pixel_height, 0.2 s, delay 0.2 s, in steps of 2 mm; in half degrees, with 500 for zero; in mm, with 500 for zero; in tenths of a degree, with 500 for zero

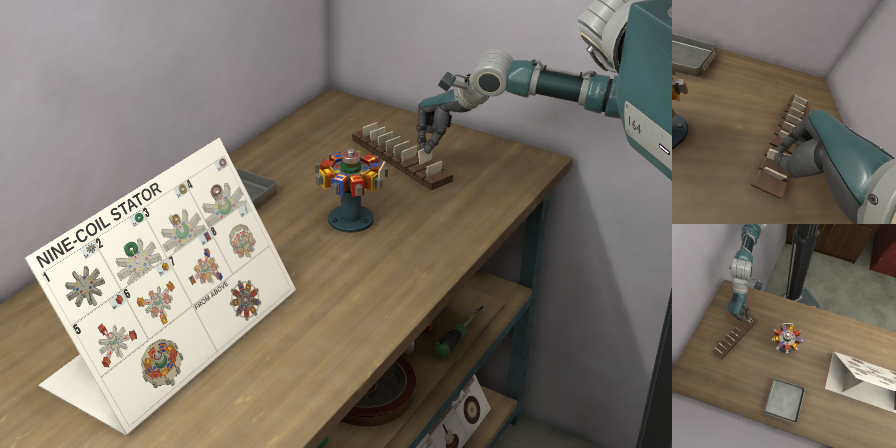R 176 982 1764, -23 96 -18, -60 0 80, 0, tips 15 40 124, 17 53 126, 7 44 66, -10 40 59, -21 40 53. Base. Camera 1858, -1 55 83, 100 1 0

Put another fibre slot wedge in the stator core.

R414123477502505501501t501507498i501493498m500501498r500501499l500501499 B500500500
